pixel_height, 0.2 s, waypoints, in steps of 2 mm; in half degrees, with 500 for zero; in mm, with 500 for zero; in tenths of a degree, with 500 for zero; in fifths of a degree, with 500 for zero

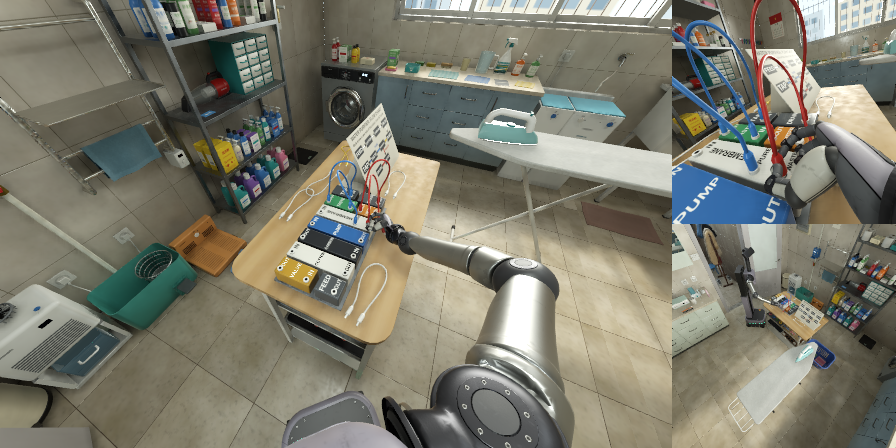R 114 608 556, -79 50 35, 41 0 91, 4, tips 15 25 91, 18 47 92, 5 38 52, -9 36 47. Base. Head -18 48. Camera 1464, 0 74 67, 100 0 0

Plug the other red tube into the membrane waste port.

R366222426505500498496t502523487i503479482m500500501r500500501 B500500500 E499500
